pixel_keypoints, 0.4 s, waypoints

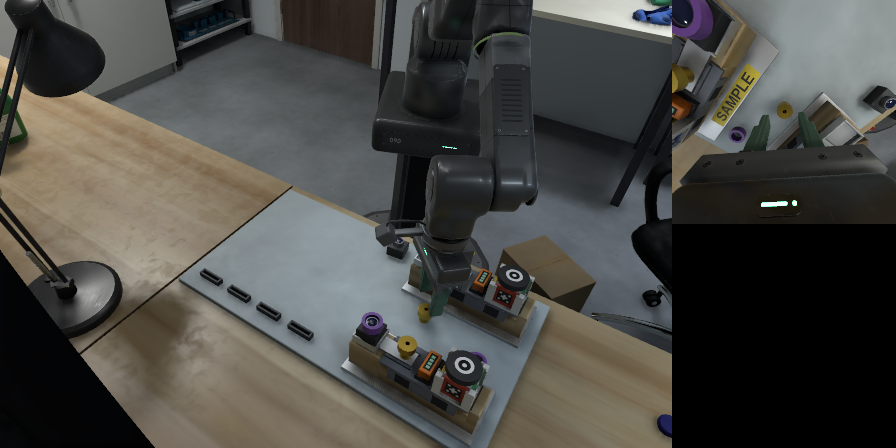R 152 117 785, -2 75 67, -18 -66 73, 40. Base. Camera 1425, 2 -75 -66

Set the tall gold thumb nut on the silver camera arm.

R600549530 B500500500
